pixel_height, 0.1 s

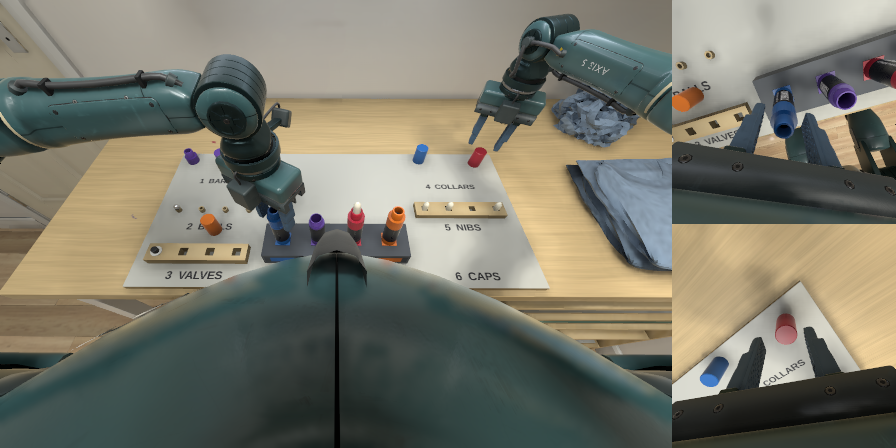R 349 401 487, 0 100 0, 90 0 -43, 46. L -102 358 246, 1 100 0, 86 -1 -52, 44. Base. Head 0 57. Camera 481, 0 84 54, 100 0 0

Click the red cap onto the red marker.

R485140079 L275215123500446500500 B500500500
